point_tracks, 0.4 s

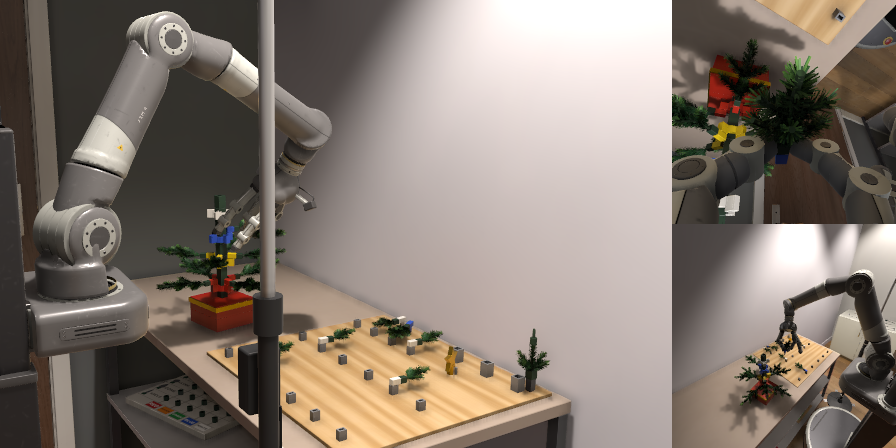R -193 15 1819, -49 80 36, -47 10 -88, 5, tips 0 -16 175, 30 95 177, 0 12 177, -30 94 176. Base. Camera 1436, 1 -98 -21
0: (275.9, 187.8, 1.776)
1: (255.1, 229.0, 1.830)
2: (248.9, 230.2, 1.808)
3: (0.000, -0.016, 0.175)
4: (0.030, 0.095, 0.177)
5: (0.000, 0.012, 0.177)
6: (-0.030, 0.094, 0.176)
base: (0.000, 0.000, 0.000)

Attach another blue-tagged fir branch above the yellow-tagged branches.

0: (259.6, 174.8, 1.835)
1: (243.2, 214.5, 1.897)
2: (237.1, 215.2, 1.882)
3: (0.000, 0.002, 0.166)
5: (0.000, -0.017, 0.162)
